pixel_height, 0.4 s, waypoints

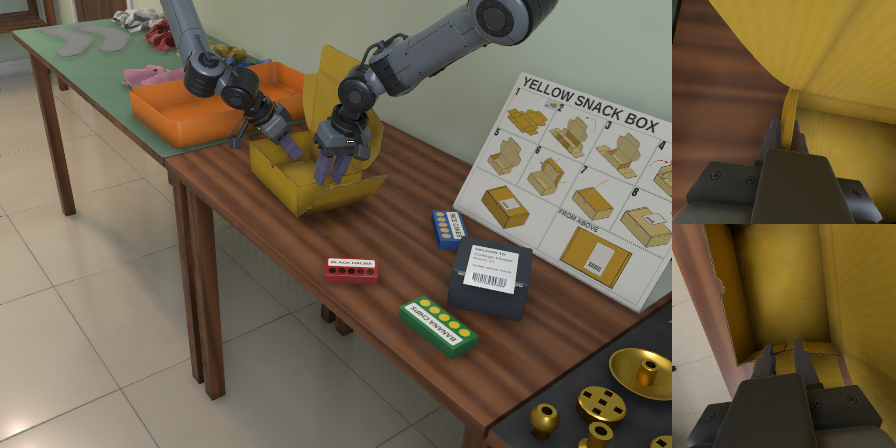R 6 594 1161, -25 95 19, 85 13 50, 28. L -74 638 1363, 51 81 29, 50 0 -87, 13. Base. Camera 666, 2 52 85, 100 -4 0

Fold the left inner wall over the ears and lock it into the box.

R328181060498500500501 L292156014499500500513 B500500500
